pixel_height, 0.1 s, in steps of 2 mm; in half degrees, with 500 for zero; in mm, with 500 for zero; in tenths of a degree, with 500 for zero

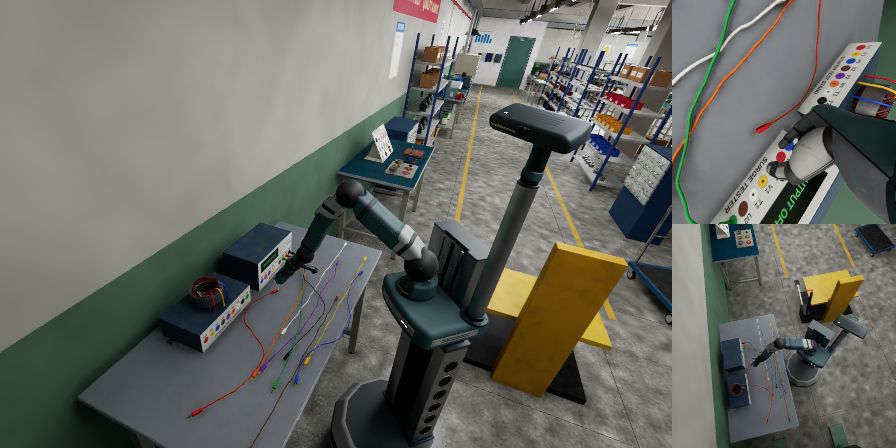R -159 1005 1197, -18 63 76, -67 48 -56, 14, tips 15 26 124, 15 67 125, 7 44 74. Base. Camera 1108, 4 51 86, 100 -8 0

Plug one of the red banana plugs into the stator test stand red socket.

R274285051480516514499t500500500i500500500m500499500 B500500500
